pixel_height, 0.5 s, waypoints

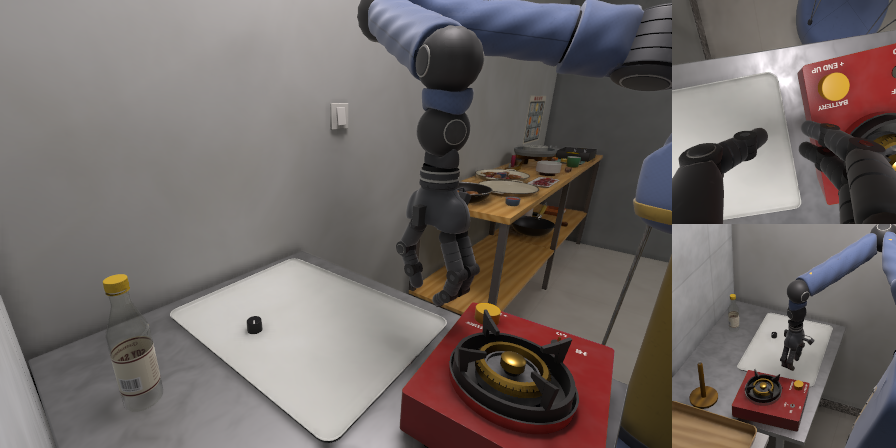R 164 308 547, 1 100 1, 57 0 -82, 42, tips 0 -33 177, 15 31 178, -15 31 178. Base. Camera 446, 0 33 94, 100 1 0

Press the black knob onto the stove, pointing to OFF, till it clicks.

R324293100500474501501t500500500i500500500m500501500 B500500500
